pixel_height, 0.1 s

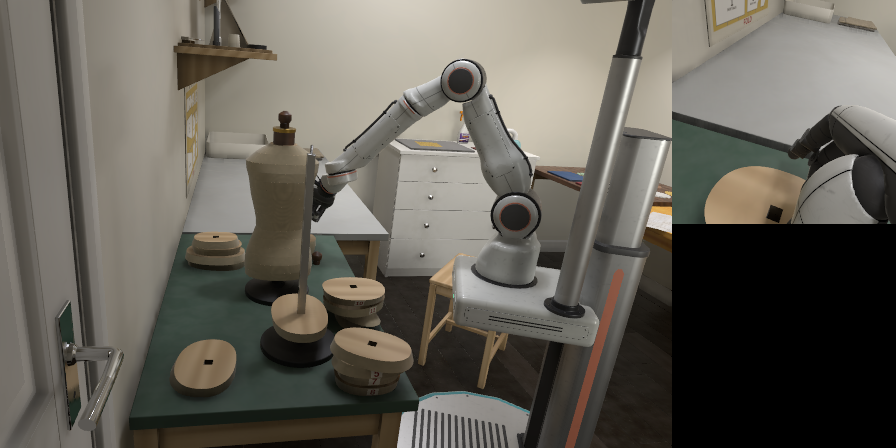R -104 534 1513, -42 91 -6, -14 0 99, 97, tips 21 -15 175, 21 146 177, 9 61 105, -14 57 94, -30 56 84. Base. Camera 608, 3 32 95, 100 -8 0

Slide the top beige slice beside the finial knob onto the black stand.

R289228069501501500501i500501500m500500500r500500500l500500500 B500500500
